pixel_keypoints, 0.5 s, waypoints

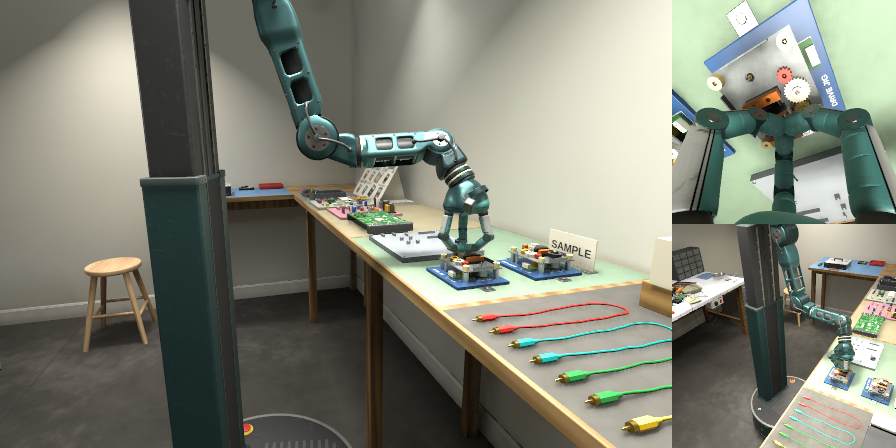R 283 64 854, 4 98 20, -72 -11 68, 0, tips 0 -6 135, 6 4 135, -6 4 135. Base. Camera 277, -2 -98 -20

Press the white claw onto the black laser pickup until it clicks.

R627464502635547491615541512t500522479i472484466m528484467 B500500500
